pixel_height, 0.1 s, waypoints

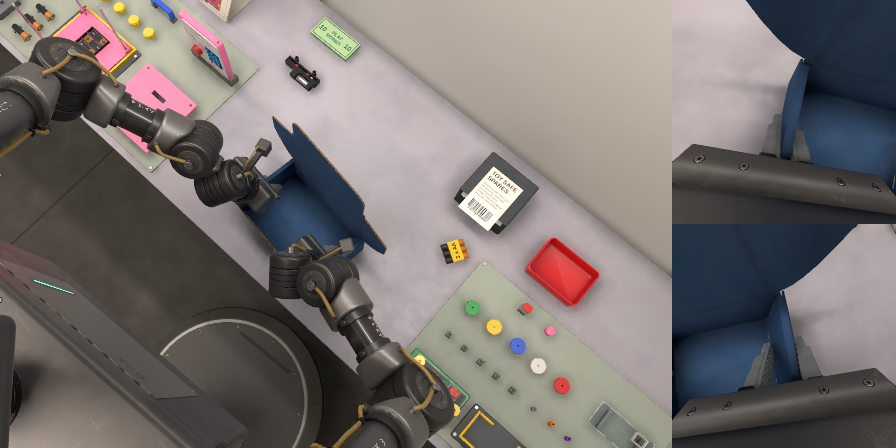R -8 1179 247, 37 87 32, 64 0 -77, 31. L -143 1197 408, 34 90 29, 64 0 -77, 9. Base. Camera 1222, -1 97 26, 100 1 0

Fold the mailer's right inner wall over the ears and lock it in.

R337258033500500500499 L273185017503500496495 B500500500
